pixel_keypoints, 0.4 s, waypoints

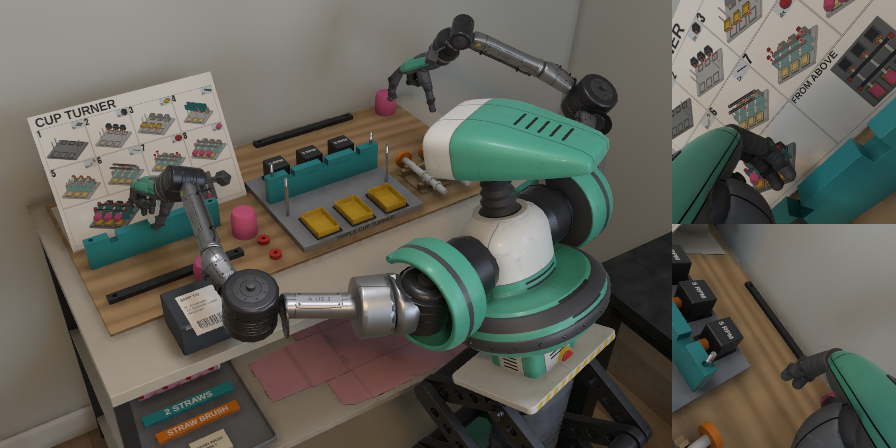R 182 -296 1824, 0 79 61, -83 -34 45, 95, tips 14 -8 124, 24 102 125, 7 102 126, -10 40 66, -21 40 59. L -395 -16 1635, -32 73 60, 51 67 -54, 33, tips 15 -22 124, 24 -71 125, 6 -70 126, -10 -40 66, -21 -39 60. Base. Camera 1064, -1 -80 -61

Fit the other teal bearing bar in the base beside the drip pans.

R577247500594324501555307499t500500500i500500500m500500500r500500500l500500499 L329441512323513514315495509t500492500i500508500m500510500r500500499l500500500 B500500500
